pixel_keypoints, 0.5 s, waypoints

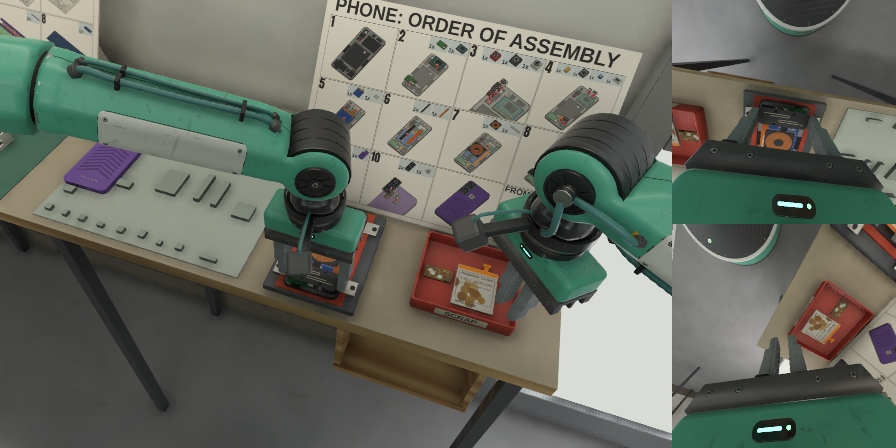R 200 88 571, -4 64 77, -37 -72 58, 13. L -30 63 672, -5 64 77, -95 -28 17, 72. Camera 594, 5 -64 -77

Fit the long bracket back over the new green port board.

R713516499 L478489512449562509505590512
